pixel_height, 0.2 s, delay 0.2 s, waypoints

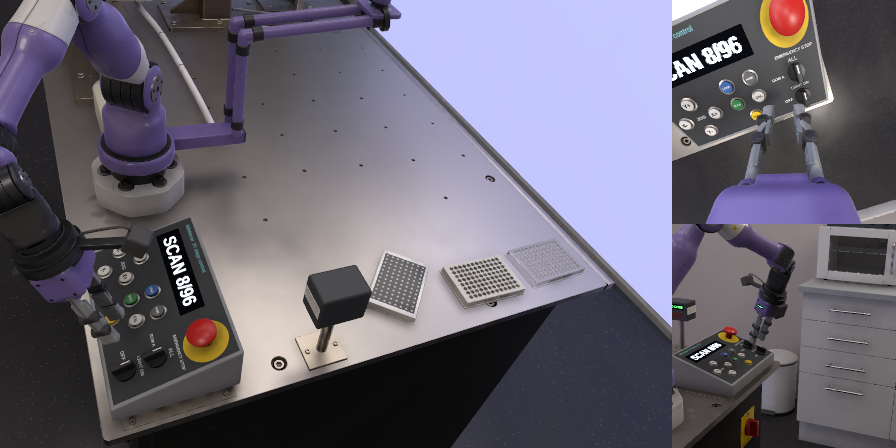R -167 567 392, 38 92 1, 12 -4 -99, 23. Camera 662, 13 67 73, 98 -18 0

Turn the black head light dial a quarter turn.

R108342093501471510500
